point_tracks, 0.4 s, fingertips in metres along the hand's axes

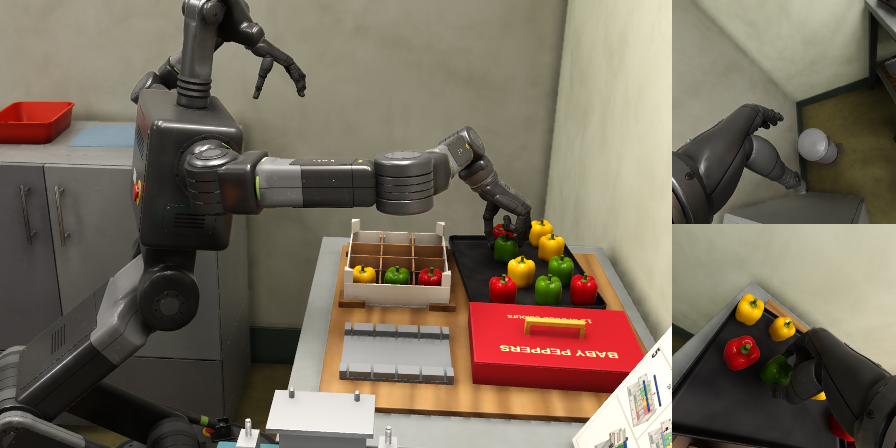R 347 34 1675, -1 93 37, 99 4 -10, 26, tips 15 18 124, 15 75 125, 6 43 70, -10 40 62, -21 39 56. L -144 -330 2081, -1 93 37, -96 10 -28, 96, tips 15 12 123, 21 -106 124, 4 -106 125, -13 -107 122, -28 -104 102. Base. Camera 1517, 1 -93 -37
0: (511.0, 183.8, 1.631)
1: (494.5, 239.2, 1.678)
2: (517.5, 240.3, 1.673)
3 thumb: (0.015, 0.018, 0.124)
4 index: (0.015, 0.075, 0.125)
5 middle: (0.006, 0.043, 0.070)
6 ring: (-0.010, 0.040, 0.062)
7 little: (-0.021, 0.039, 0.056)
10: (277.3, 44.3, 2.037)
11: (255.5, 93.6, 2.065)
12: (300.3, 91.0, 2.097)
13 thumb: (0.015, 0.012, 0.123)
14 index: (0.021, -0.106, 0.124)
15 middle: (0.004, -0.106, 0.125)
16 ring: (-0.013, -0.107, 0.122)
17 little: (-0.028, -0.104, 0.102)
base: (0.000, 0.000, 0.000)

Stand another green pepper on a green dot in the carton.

0: (510.7, 147.9, 1.601)
1: (497.7, 205.6, 1.646)
2: (513.4, 205.9, 1.645)
3 thumb: (0.016, 0.027, 0.123)
4 index: (0.016, 0.067, 0.124)
5 middle: (0.006, 0.043, 0.066)
6 ring: (-0.010, 0.040, 0.058)
7 little: (-0.021, 0.039, 0.053)
10: (277.3, 44.2, 2.036)
11: (255.4, 93.5, 2.065)
12: (300.2, 90.9, 2.097)
